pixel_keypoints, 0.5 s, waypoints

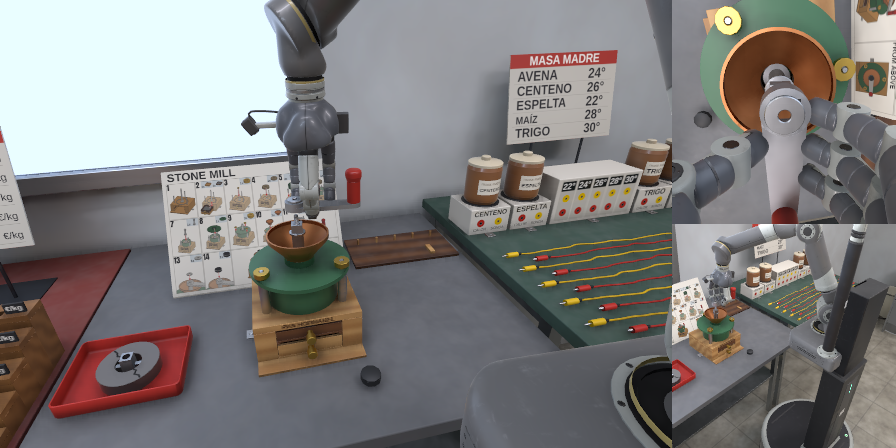R -42 -42 654, 2 86 51, -2 -51 86, 25, tips 0 -24 174, 30 24 178, 0 24 178, -30 23 177. Base. Camera 533, -3 -90 -44

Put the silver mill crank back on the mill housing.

R471390521475491530476479509t500535483i500477492m500478492r500478492 B500500500
